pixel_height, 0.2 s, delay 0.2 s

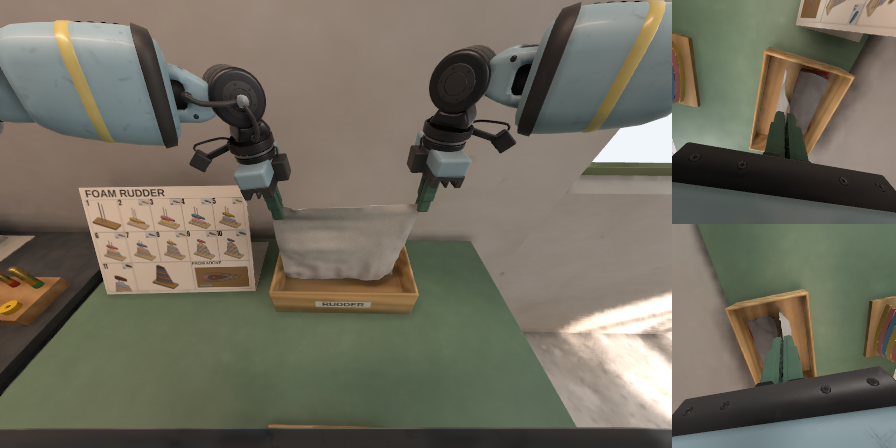R 170 271 347, 0 100 0, 2 0 -100, 2. L -115 287 343, 12 99 1, -2 -1 100, 2. Base. Head 0 43. Camera 587, 0 68 73, 100 0 0

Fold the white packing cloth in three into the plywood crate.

R414209279500500500501 L283216264500500500503 E500499
